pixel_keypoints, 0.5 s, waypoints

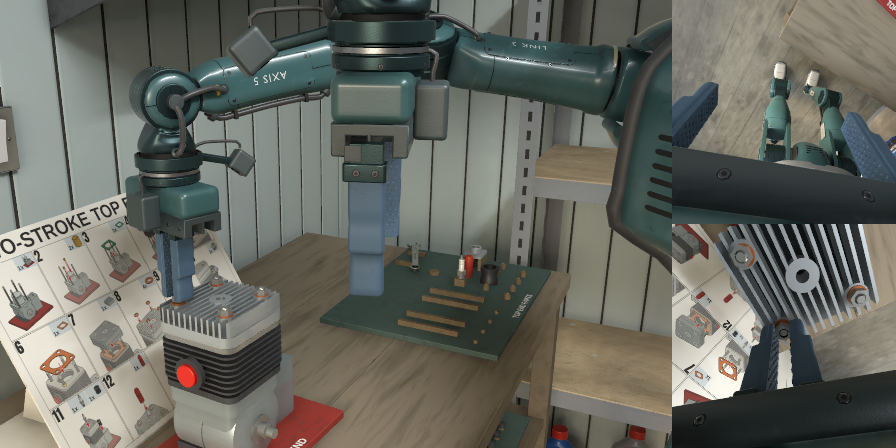R -176 70 779, 0 96 28, 73 20 -66, 12. L 29 15 491, 0 96 29, 17 -29 94, 110. Base. Camera 516, 0 -96 -29

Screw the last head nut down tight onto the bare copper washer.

R336437501331584508353602493 L543269500549491500528580500 B500500500
